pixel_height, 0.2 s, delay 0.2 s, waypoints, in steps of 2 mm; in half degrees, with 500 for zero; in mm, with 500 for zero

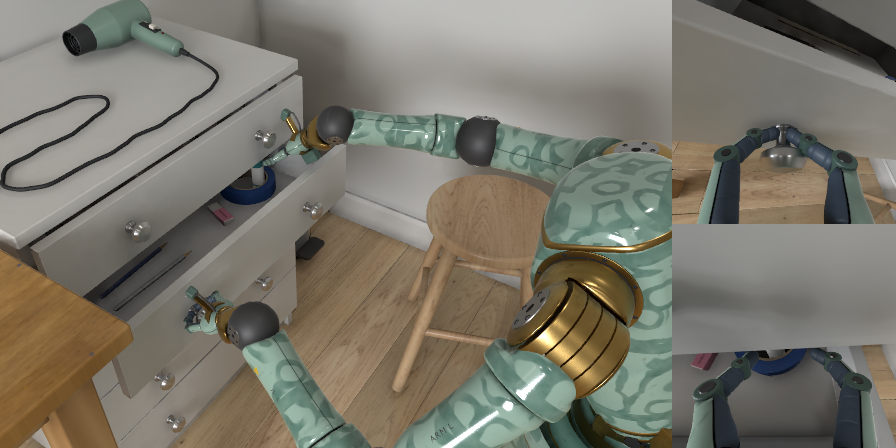R -106 662 998, -67 64 38, 52 3 85, 40, tips 0 -26 97, 0 25 97. L -202 709 646, -61 49 62, 55 -30 78, 4, tips 0 7 93, 0 -8 93. Camera 1263, 1 64 77, 100 -2 0

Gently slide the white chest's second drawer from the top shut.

R286138317511501519501t500500500i500500500 L196310274500501500496t500493497i500519490
